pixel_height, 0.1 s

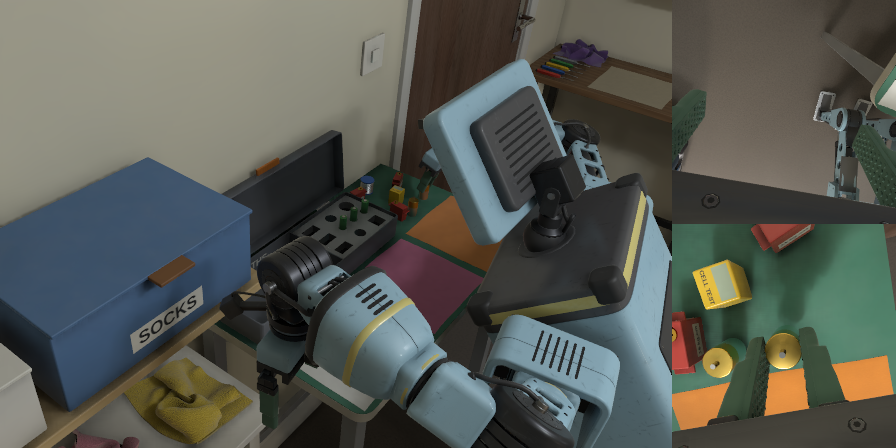R 277 904 1438, -24 95 18, 60 0 80, 24. L -20 734 624, 0 100 0, 44 0 90, 110. Base. Camera 966, 3 59 81, 100 -6 0

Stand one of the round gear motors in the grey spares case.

R426174090500500500495 L291386232 B500500500
